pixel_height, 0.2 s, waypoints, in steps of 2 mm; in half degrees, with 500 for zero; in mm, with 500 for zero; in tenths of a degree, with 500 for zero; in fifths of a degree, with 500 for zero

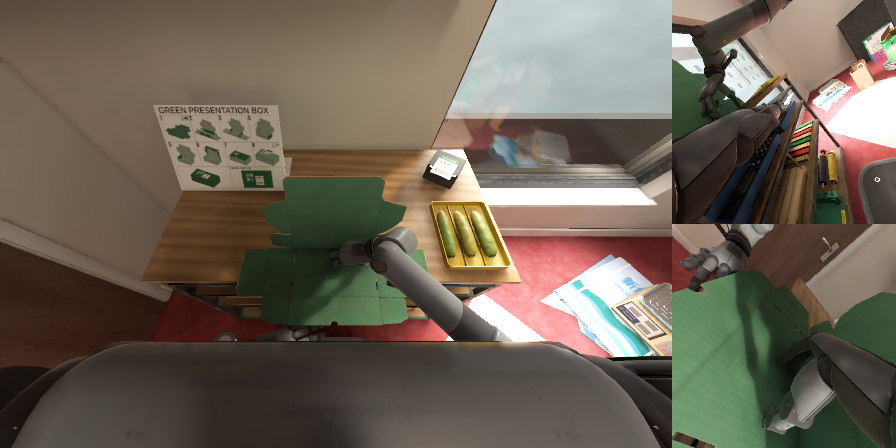R 43 672 272, -1 98 18, -100 -3 9, 74, tips 16 0 123, 28 90 124, 6 92 124, -13 40 66. L -116 789 58, 37 91 18, -83 41 -37, 28, tips 58 -103 74, 33 -143 97, 6 -153 102, -22 -144 97. Base. Head 0 58. Camera 1491, 0 85 53, 100 0 0

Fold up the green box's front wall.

R349264404499500500496t502505501i500500500m500500500r500500500 L298341351500500500500i500501501r500500500 B500500500 E501500
